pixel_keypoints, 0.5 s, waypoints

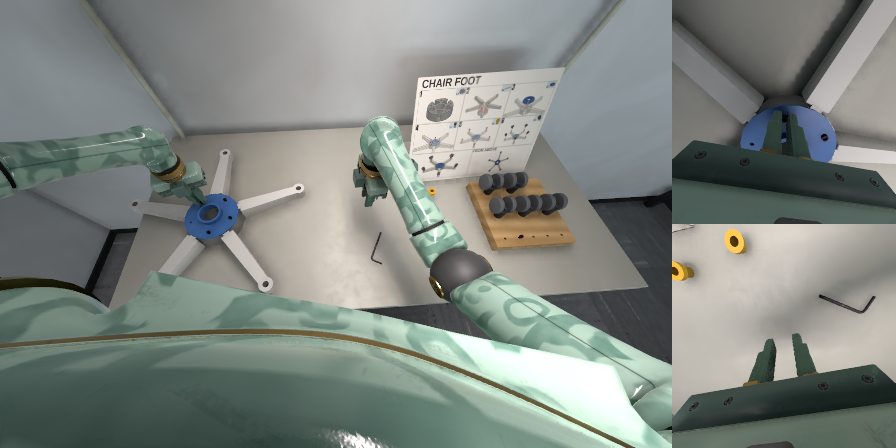R 88 -73 628, -1 46 89, 18 88 -45, 24. L -401 -71 659, 0 46 89, 93 -33 17, 8. Base. Camera 616, 0 -46 -89

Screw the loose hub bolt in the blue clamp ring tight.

R537417500 L338423501372460503356466499
